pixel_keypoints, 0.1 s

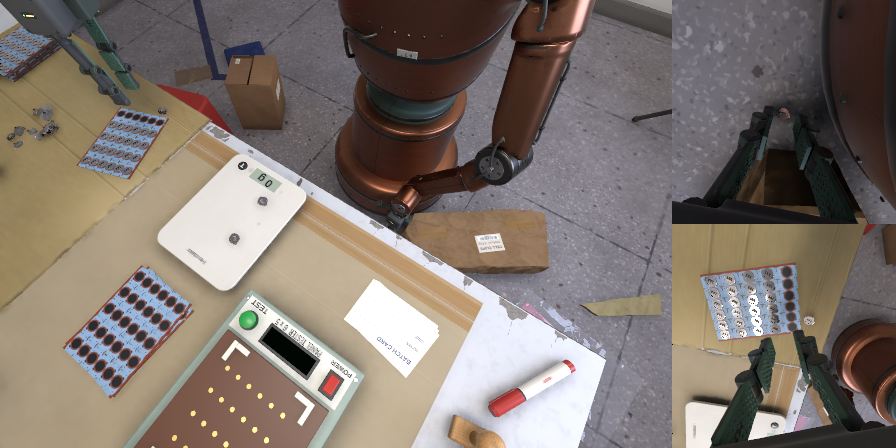R -378 -243 554, 2 41 91, 14 -90 41, 28. L 237 18 1319, 0 37 93, 63 -72 29, 28. Camera 1247, -2 -42 -91

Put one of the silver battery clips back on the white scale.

R232191500 L560489505
